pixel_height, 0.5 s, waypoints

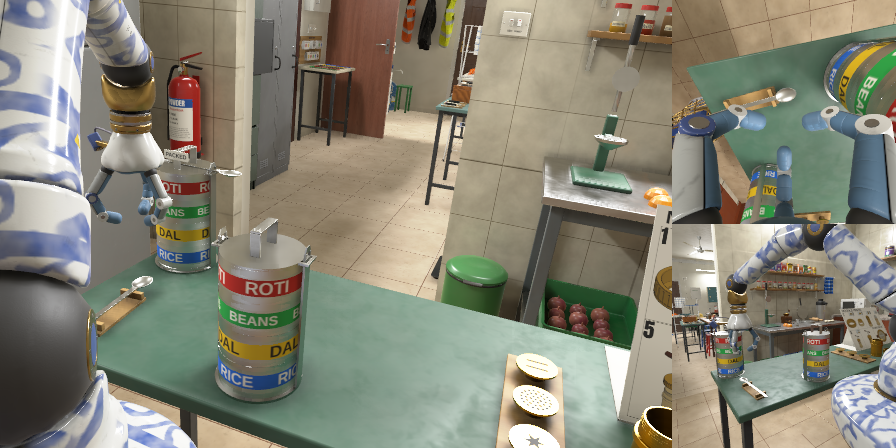R -297 339 808, 0 100 0, 87 0 48, 44, tips 0 -30 133, 26 15 132, -26 15 132. Base. Camera 474, 3 37 93, 100 -9 0

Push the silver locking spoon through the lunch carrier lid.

R139244090500500500501t500500500i500500500m500500500 B500500500
